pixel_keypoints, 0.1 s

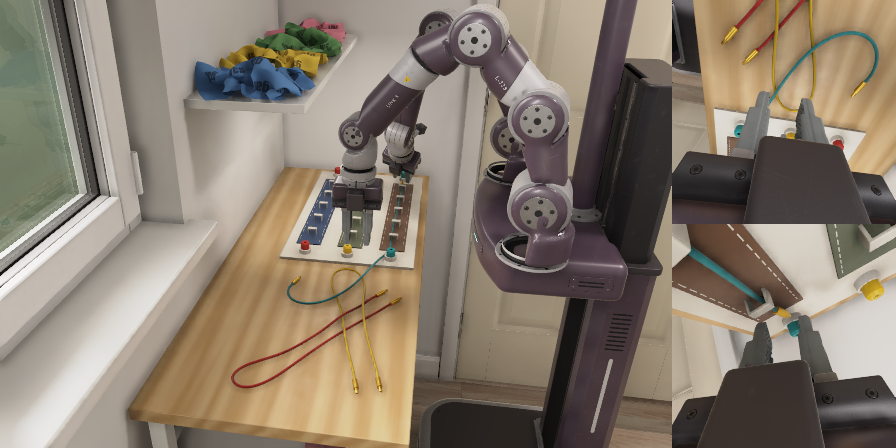R 191 -141 1732, 13 40 91, -87 -39 30, 30. L 43 26 1229, 0 89 45, -99 -7 14, 30. Base. Camera 713, 0 -89 -46

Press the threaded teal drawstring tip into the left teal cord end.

R564397503574426505558423503 L521436500 B500500500
